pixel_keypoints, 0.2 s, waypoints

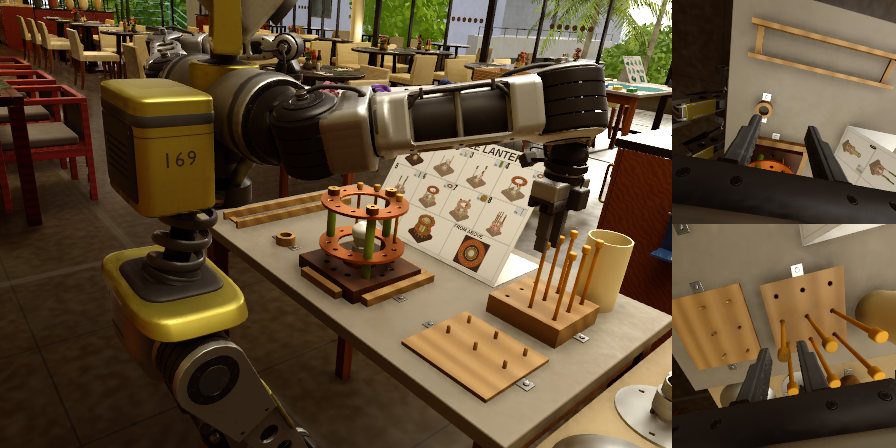R 380 34 935, -7 92 38, 78 -19 60, 30. L -121 -209 1253, -6 92 38, 79 -19 59, 51. Base. Camera 1297, 7 -92 -38

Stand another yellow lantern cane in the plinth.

R724432500705529508712524492 L451294500 B500500500
